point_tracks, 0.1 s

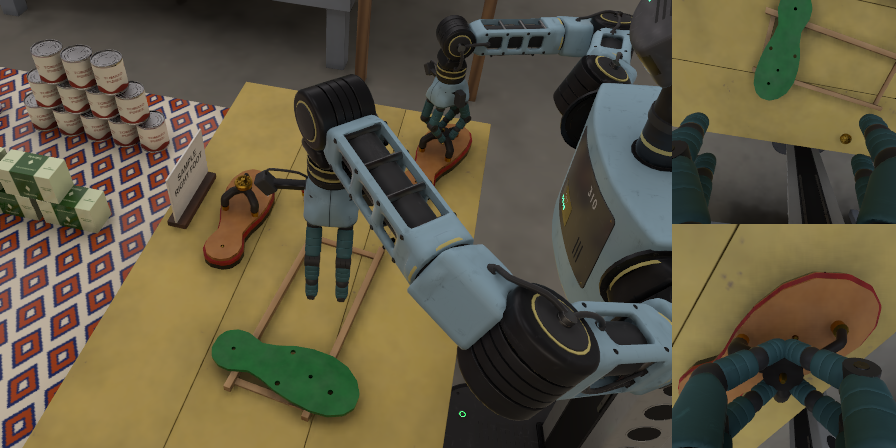R 232 -201 1400, 0 72 69, 91 -29 30, 0, tips 19 -4 127, 19 6 127, -19 12 130, -19 -13 130. L -6 33 836, -2 68 73, 8 -73 68, 112, tips 19 66 131, 19 -66 131, -19 -66 131, -19 66 131. Base. Camera 957, 2 -68 -73
0: (448.5, 82.1, 1.317)
1: (437.8, 131.5, 1.397)
2: (445.7, 129.2, 1.403)
3: (0.019, -0.004, 0.127)
4: (0.019, 0.006, 0.127)
5: (-0.019, 0.012, 0.130)
6: (-0.019, -0.013, 0.130)
10: (331.9, 181.2, 0.749)
11: (334.6, 212.4, 0.881)
12: (325.6, 289.1, 0.791)
13: (0.019, 0.066, 0.131)
14: (0.019, -0.066, 0.131)
15: (-0.019, -0.066, 0.131)
16: (-0.019, 0.066, 0.131)
base: (0.000, 0.000, 0.000)

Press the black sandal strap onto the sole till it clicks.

0: (448.3, 83.0, 1.319)
1: (435.0, 133.0, 1.397)
2: (448.2, 129.3, 1.407)
3: (0.018, -0.020, 0.131)
4: (0.019, 0.019, 0.130)
5: (-0.019, 0.018, 0.130)
6: (-0.019, -0.019, 0.130)
10: (331.9, 181.6, 0.749)
11: (334.6, 212.7, 0.881)
12: (325.6, 289.5, 0.791)
